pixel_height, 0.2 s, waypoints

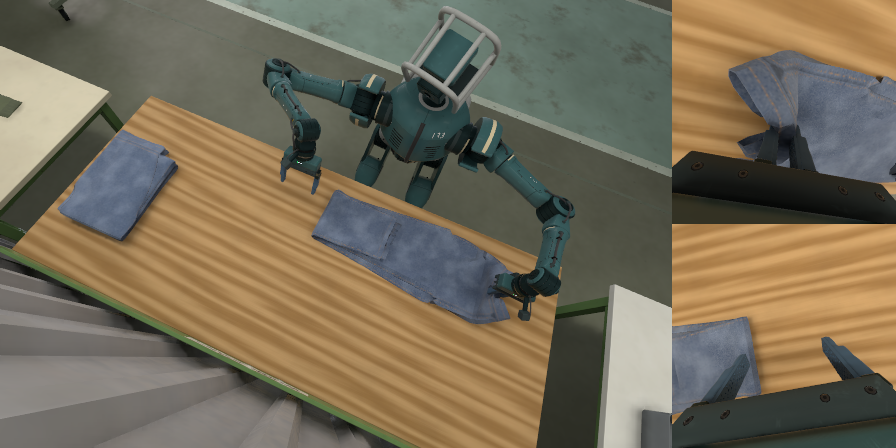R -49 942 536, -13 94 -31, -92 0 39, 100. L 607 1022 200, -11 99 5, -91 -12 40, 15. Base. Camera 1112, 7 92 39, 100 -8 0

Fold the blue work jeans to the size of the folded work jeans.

R297183170 L491287115499500497494 B500500500
